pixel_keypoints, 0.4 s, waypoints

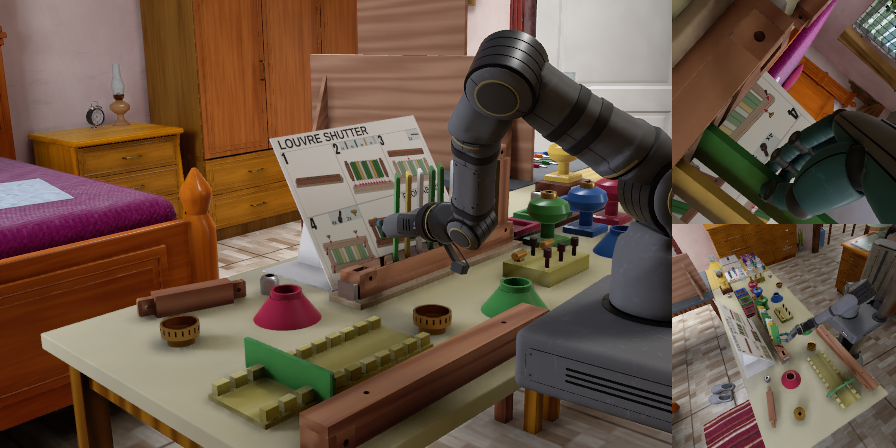R 109 2 1394, 1 -7 100, -100 1 2, 2, tips 13 31 104, 20 46 105, 6 46 105. Base. Camera 479, -3 -97 -25

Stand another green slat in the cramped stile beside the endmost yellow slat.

R564508500566500500551500500t500497500i500503500m500503500 B500500500
